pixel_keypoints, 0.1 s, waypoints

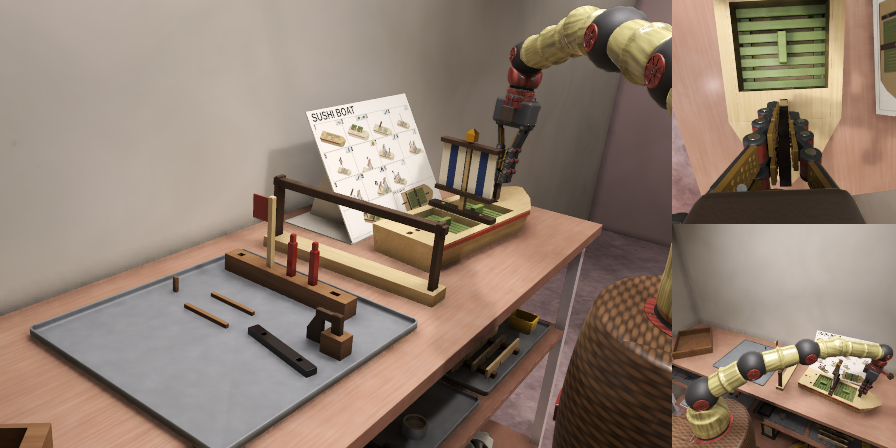R 398 -119 1640, -16 95 26, -73 -29 61, 8. Camera 562, 8 -93 -35

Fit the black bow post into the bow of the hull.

R675353501667428503659424499
